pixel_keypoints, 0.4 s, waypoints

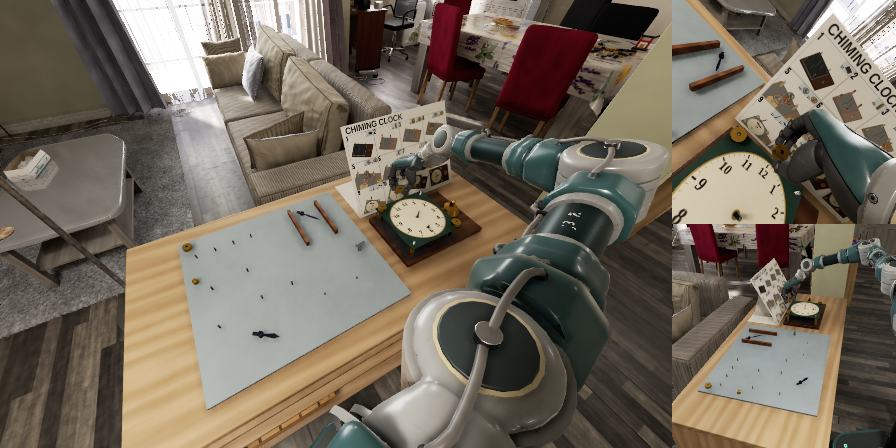R 201 -112 814, 1 69 73, -65 -55 52, 19, tips 14 29 124, 24 62 125, 6 63 126, -10 43 56, -22 41 51. Base. Head -49 47. Camera 645, 0 -68 -73

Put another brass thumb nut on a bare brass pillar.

R594392535587444536582438527t502513497i499494498m500492496r500499500l500500500 B500500500 E501500
